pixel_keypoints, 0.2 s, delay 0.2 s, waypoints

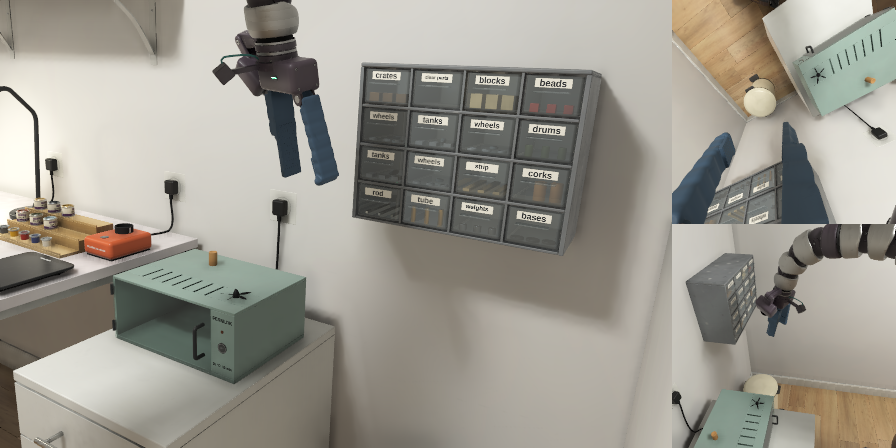R -73 -94 928, 10 90 43, -64 -28 72, 83. Camera 585, 5 -97 -25

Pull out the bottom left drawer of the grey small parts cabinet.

R477361543511459570468444544
